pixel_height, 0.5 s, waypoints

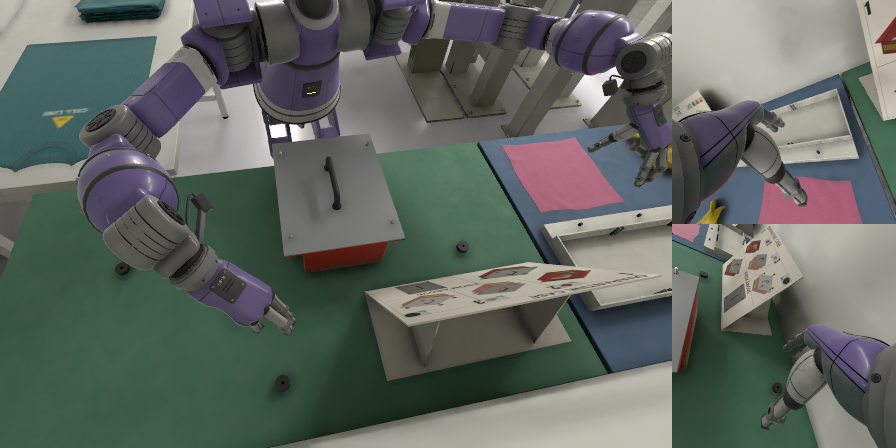R -118 538 171, 0 100 0, 90 0 -43, 96, tips 15 -12 123, 24 106 124, 6 106 126, -10 40 68. L 650 536 511, 0 100 -1, -56 1 83, 96, tips 15 12 123, 24 -106 124, 7 -106 125, -10 -40 66. Base. Camera 731, 2 84 54, 100 -2 0

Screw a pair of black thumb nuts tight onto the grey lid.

Rt500500500i500500500m500500500r500500498 Lt500500500i500500500m500500500r500500500 B482490472
